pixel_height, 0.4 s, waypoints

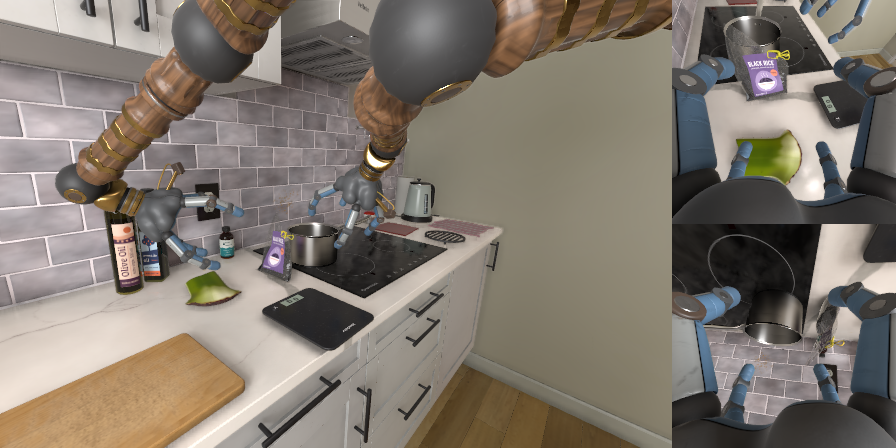R 24 205 848, -34 81 49, -94 -33 -11, 155, tips 0 -87 179, 87 0 179, 0 87 179, -87 0 179. L -292 221 734, 75 47 47, 65 -68 -35, 170, tips 0 95 179, 94 0 179, 0 -95 179, -95 0 179. Camera 391, 1 25 97, 100 -4 0

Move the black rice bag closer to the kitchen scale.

R299231165513517516501t500500499i500500500m500500500r500500500 L217232170500500500501t500500501i500500501m500500500r500500500
